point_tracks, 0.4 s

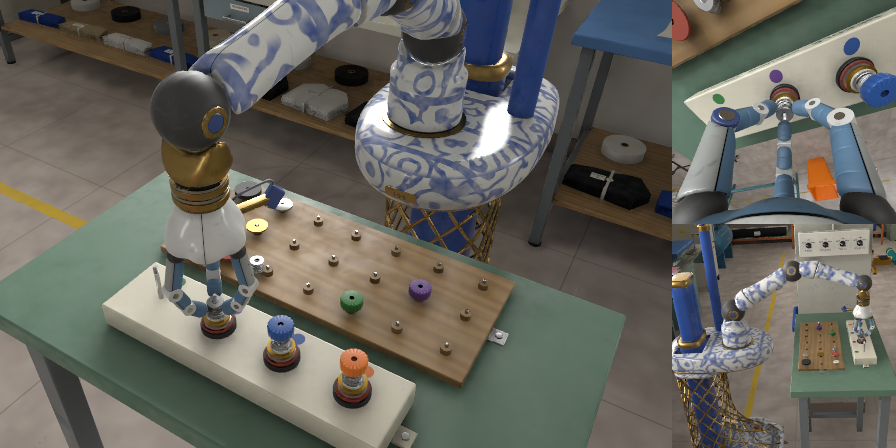R -146 89 749, -3 78 62, 14 62 -77, 21, tips 0 -18 147, 16 10 146, -16 10 146. Base. Camera 1498, 2 -79 -62
0: (203.4, 218.7, 0.674)
1: (213.3, 285.7, 0.765)
2: (213.0, 310.3, 0.733)
3: (0.000, -0.018, 0.147)
4: (0.016, 0.010, 0.146)
5: (-0.016, 0.010, 0.146)
base: (0.000, 0.000, 0.000)

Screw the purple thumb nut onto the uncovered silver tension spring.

0: (234.4, 182.4, 0.658)
1: (233.2, 251.6, 0.753)
2: (250.2, 282.6, 0.712)
3: (0.000, -0.027, 0.147)
4: (0.024, 0.014, 0.146)
5: (-0.024, 0.014, 0.146)
